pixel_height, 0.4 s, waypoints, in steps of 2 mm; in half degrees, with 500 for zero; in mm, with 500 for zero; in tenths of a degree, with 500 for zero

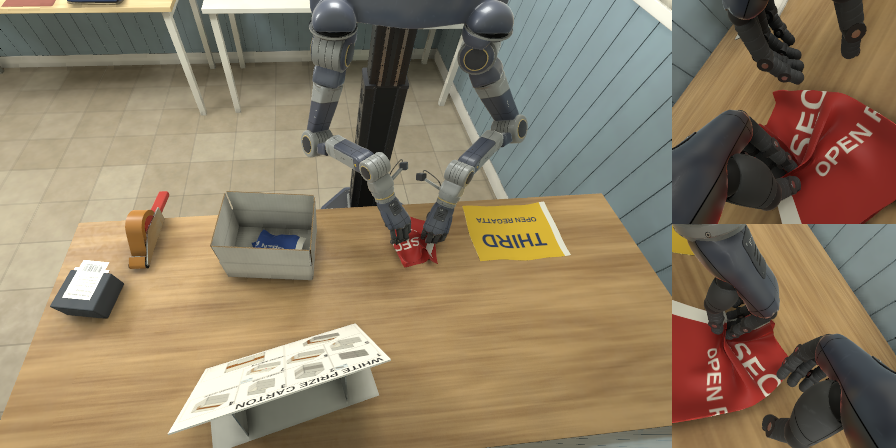R 215 875 545, 0 100 1, 65 1 -76, 41, tips 15 19 125, 21 75 125, 4 75 125, -13 76 122, -28 77 110. L 330 925 554, 0 100 0, 43 0 90, 1, tips 15 -35 125, 20 -51 126, 3 -50 126, -13 -48 122, -28 -49 109. Base. Camera 1745, 3 84 54, 100 -3 0

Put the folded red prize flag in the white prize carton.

R397233421499504500499t500500500i500500500m500500500r500500500l500500500 L425235410500522500499t501481493i500511496m501505498r500500500l500500500 B500500500
